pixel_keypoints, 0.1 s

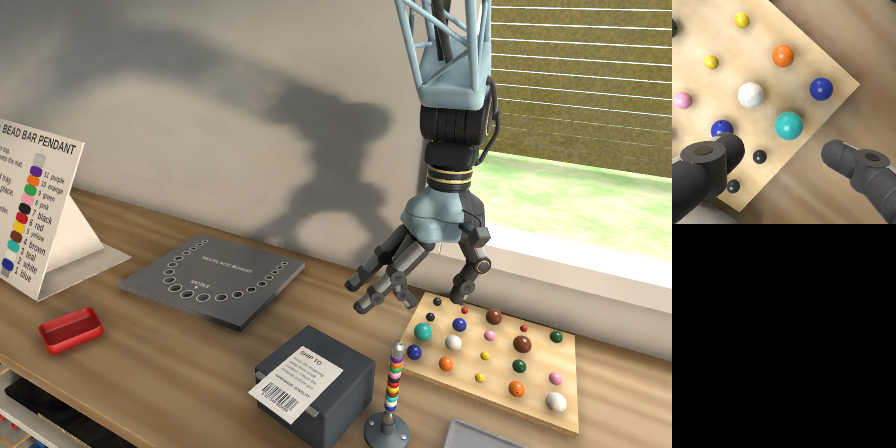R 153 109 640, -2 92 38, -98 5 -18, 55, tips 0 -41 176, 30 123 158, 0 38 178, -30 123 158. Camera 480, 3 -90 -44

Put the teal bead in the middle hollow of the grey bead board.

R598508516612608514568614514t500500500i500502498m500500500r500502498
